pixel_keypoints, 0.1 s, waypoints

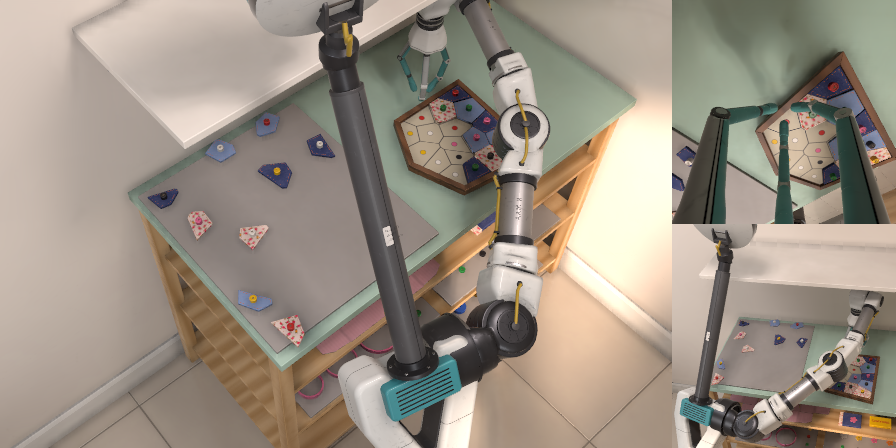R 200 -312 1920, 0 59 81, 83 45 -33, 24, tips 0 -18 199, 16 9 200, -16 9 200. Base. Camera 1445, 0 -58 -81

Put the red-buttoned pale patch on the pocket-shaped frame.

R587241498577294498590305499t500500500i500500500m501499500 B513514500
